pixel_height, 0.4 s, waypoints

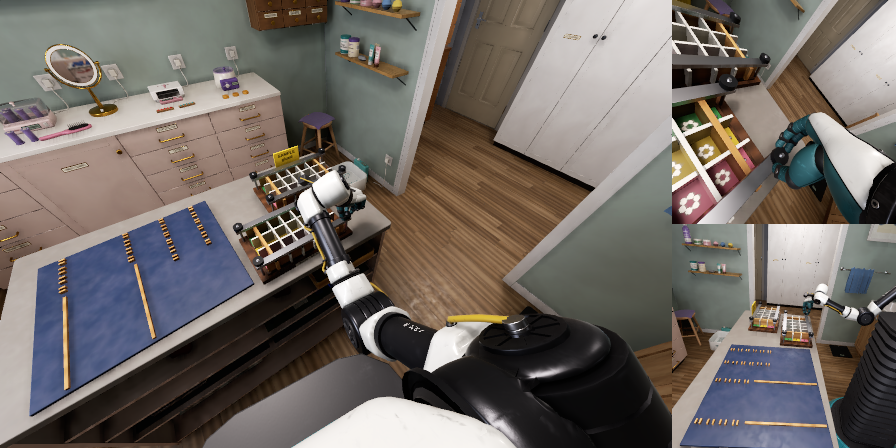R 34 573 557, 2 100 3, 50 -4 87, 21, tips 14 29 124, 24 65 126, 6 65 125, -10 40 64, -21 40 58. Base. Head -26 48. Camera 674, 0 75 67, 100 0 0

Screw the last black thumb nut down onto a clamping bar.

R346212101500514500485t505529490i498484495m499487495r500500496l501501497 B500500500
